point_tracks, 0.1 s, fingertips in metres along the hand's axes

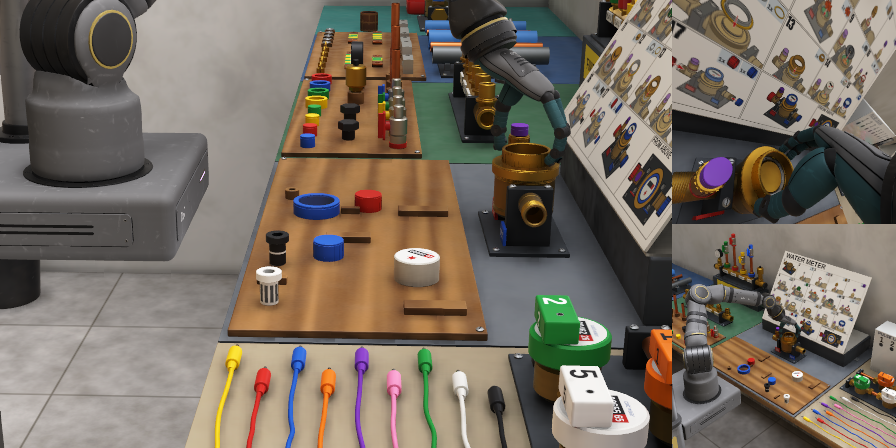R 220 -88 1293, -2 94 34, 73 25 -63, 61, tips 13 3 104, 20 76 105, 5 76 105. Base. Camera 1264, 0 -95 -32
0: (534.0, 43.6, 1.252)
1: (496.7, 139.9, 1.318)
2: (555.6, 154.2, 1.268)
3 thumb: (0.013, 0.003, 0.104)
4 index: (0.020, 0.076, 0.105)
5 middle: (0.005, 0.076, 0.105)
base: (0.000, 0.000, 0.000)

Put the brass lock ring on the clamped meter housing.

0: (531.5, 41.5, 1.253)
1: (489.3, 144.2, 1.295)
2: (560.0, 146.2, 1.290)
4 index: (0.020, 0.075, 0.105)
5 middle: (0.006, 0.076, 0.106)
